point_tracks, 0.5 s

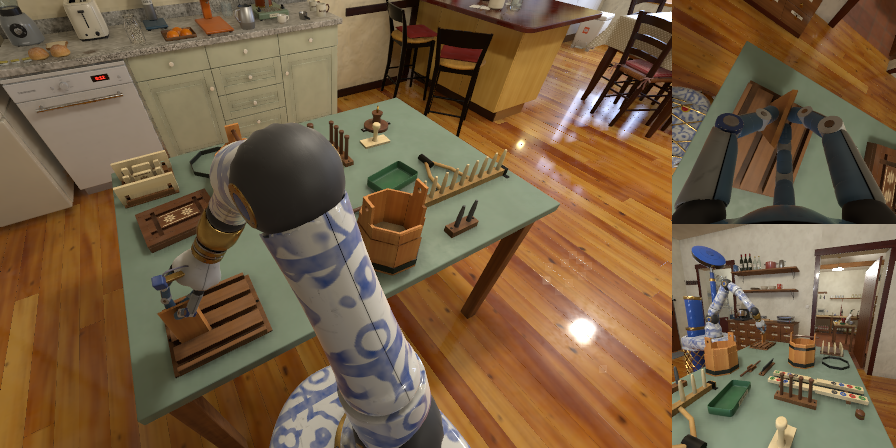R -323 169 651, -53 76 36, -48 -63 61, 12, tips 0 -15 147, 10 6 148, -12 8 146. Base. Camera 730, 0 -69 -72
0: (199.7, 263.6, 0.608)
1: (178.8, 311.9, 0.641)
2: (176.1, 299.8, 0.661)
3: (0.000, -0.015, 0.147)
4: (0.010, 0.006, 0.148)
5: (-0.012, 0.008, 0.146)
base: (0.000, 0.000, 0.000)

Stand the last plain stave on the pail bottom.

0: (198.1, 260.6, 0.601)
1: (177.8, 312.8, 0.629)
2: (173.7, 294.3, 0.659)
3: (0.000, 0.016, 0.126)
4: (-0.023, -0.014, 0.117)
5: (0.021, -0.013, 0.118)
